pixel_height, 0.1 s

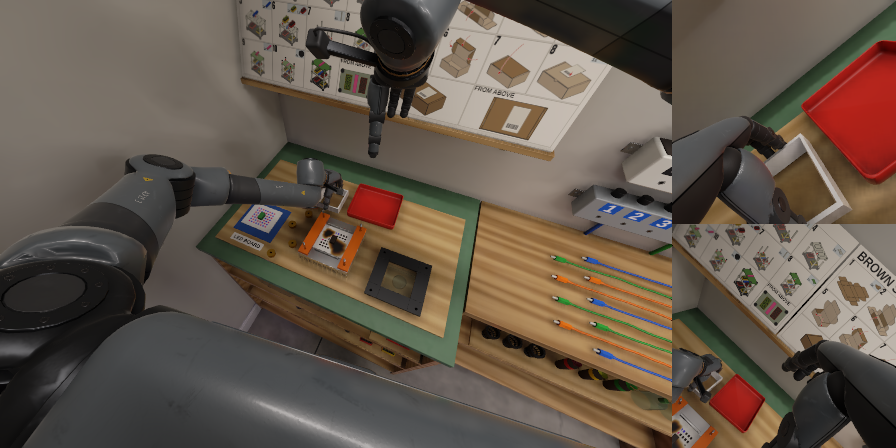R 77 259 377, 0 100 0, 27 0 96, 96, tips 17 -13 122, 29 106 123, 6 107 125, -18 107 121. L -14 669 575, 0 100 -1, -40 -1 -92, 91, tips 17 7 124, 29 -101 125, 6 -100 125, -13 -42 57. Base. Head 16 56. Camera 712, 0 83 56, 100 0 0

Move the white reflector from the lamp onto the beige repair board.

R379127453 L331194042500500500485t500489502i500504501m500505500r500501500 B500500500 E500500
